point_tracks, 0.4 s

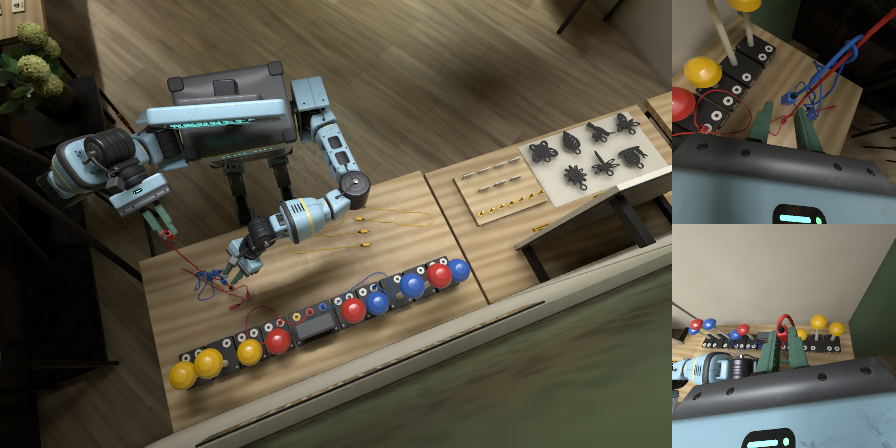R -376 19 827, 45 85 28, -83 51 -23, 13. L -331 165 1165, -57 67 48, -65 -72 24, 31. Base. Camera 2208, 5 -35 -94
0: (134.8, 184.2, 0.793)
1: (173.8, 227.5, 0.831)
2: (160.1, 235.1, 0.823)
10: (247.2, 251.3, 1.108)
11: (225.4, 269.3, 1.172)
12: (234.6, 281.5, 1.159)
base: (0.000, 0.000, 0.000)

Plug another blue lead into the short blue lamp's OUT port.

0: (134.2, 184.3, 0.793)
1: (170.5, 229.2, 0.829)
2: (162.2, 233.8, 0.825)
10: (237.1, 257.2, 1.097)
11: (218.7, 274.0, 1.170)
12: (227.9, 286.2, 1.158)
